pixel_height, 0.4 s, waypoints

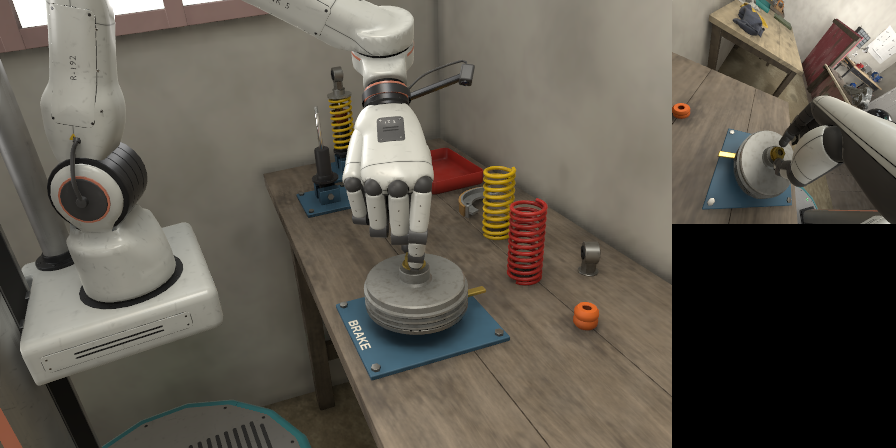R 64 372 619, 1 100 -5, -8 -5 -100, 12, tips 16 43 175, 23 89 177, 9 63 91, -14 59 82, -31 59 74. Base. Camera 497, -5 46 89, 99 11 0

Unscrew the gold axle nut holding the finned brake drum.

R413250123501599501507t505495501i499506501m500499512r500498508l502496508 B500500500
